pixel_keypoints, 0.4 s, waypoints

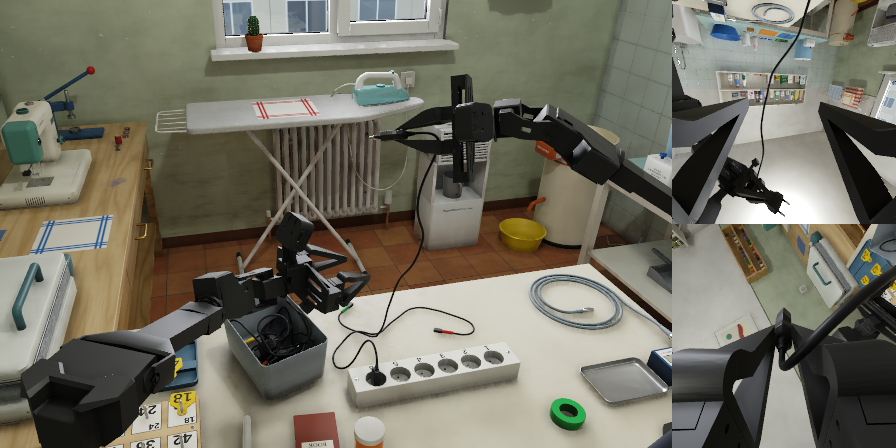R 99 -134 830, -92 1 40, 4 100 7, 13. L 27 72 917, 82 -15 55, -56 -40 72, 64. Camera 789, 1 -87 -48

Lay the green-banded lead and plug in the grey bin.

R646356500565354500565377499 L471587533518551527547585527
